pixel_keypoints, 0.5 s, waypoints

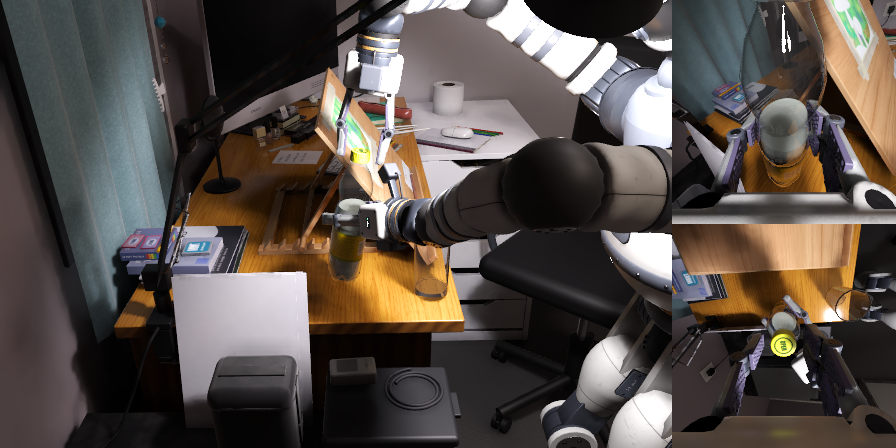R 42 -123 944, -13 90 42, 98 17 -8, 51. L 18 -13 1004, -54 -5 84, 84 -13 53, 55. Camera 608, -5 -89 -46

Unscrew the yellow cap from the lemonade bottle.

R536271500512381498538388501 L553492500525483498493490502
